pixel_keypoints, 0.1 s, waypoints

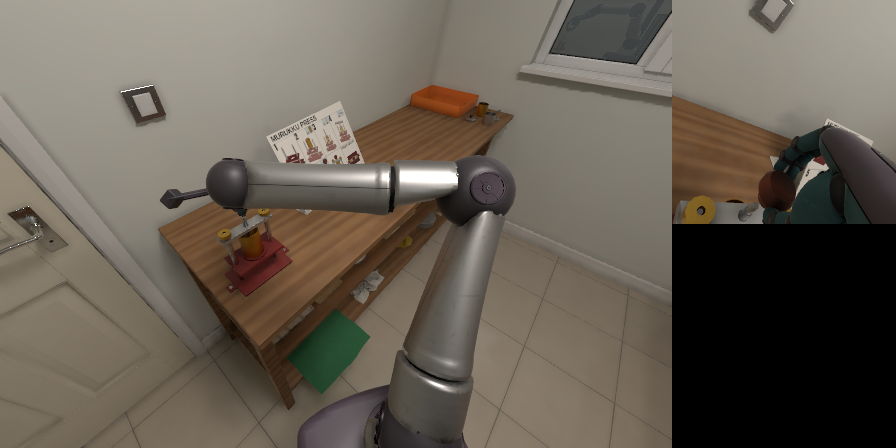R -229 -50 633, -9 49 87, -33 -83 44, 35, tips 15 21 124, 24 71 125, 6 70 125, -10 42 56, -22 42 50. Base. Camera 650, 0 -73 -68

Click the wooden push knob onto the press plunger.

R391424512405482516402463505t502522494i498487497m499489497r500499501l501500500 B500500500
